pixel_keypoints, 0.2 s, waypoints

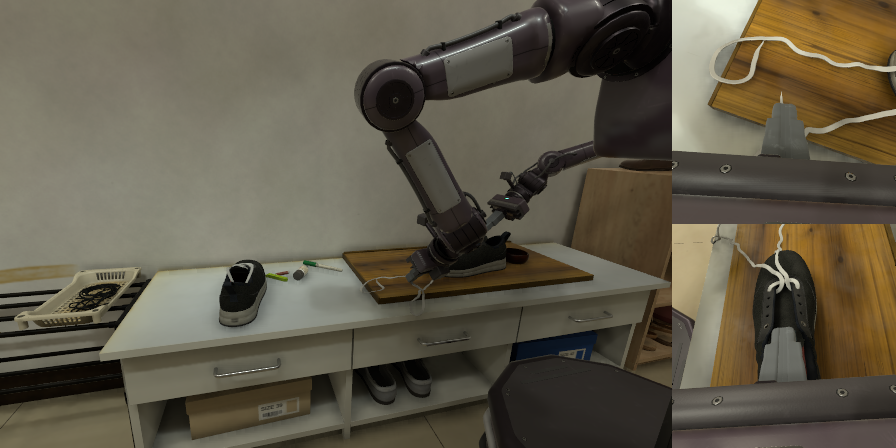R 475 8 1007, -74 67 -8, -32 -24 92, 0. L 197 137 832, -34 55 76, 87 -13 48, 0. Base. Camera 808, 2 -97 -25

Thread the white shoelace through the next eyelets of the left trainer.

R675465499652505495645501504 L606514529588560512583563510 B500500500
